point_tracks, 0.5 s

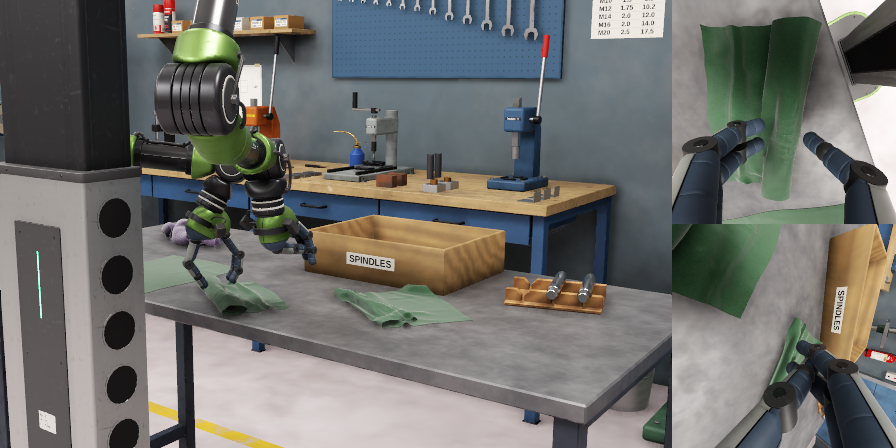R -63 73 1644, 42 60 68, 35 -80 49, 0, tips 0 29 138, 12 22 154, -12 9 149. L -244 111 1734, 13 96 23, -92 21 -34, 41, tips 0 30 146, 12 -29 146, -12 -29 146. Base. Camera 458, 0 -99 -17
0: (273.5, 223.6, 1.563)
1: (300.6, 264.9, 1.639)
2: (304.4, 256.5, 1.649)
3: (0.000, 0.029, 0.138)
4: (0.012, 0.022, 0.154)
5: (-0.012, 0.009, 0.149)
10: (206.5, 220.7, 1.707)
11: (201.8, 280.5, 1.724)
12: (230.6, 273.6, 1.745)
13: (0.000, 0.030, 0.146)
14: (0.012, -0.029, 0.146)
15: (-0.012, -0.029, 0.146)
base: (0.000, 0.000, 0.000)

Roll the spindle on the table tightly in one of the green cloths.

3: (0.000, 0.034, 0.134)
4: (0.012, 0.016, 0.152)
5: (-0.012, 0.011, 0.150)
10: (210.1, 232.9, 1.714)
11: (202.2, 292.2, 1.728)
12: (231.2, 286.8, 1.750)
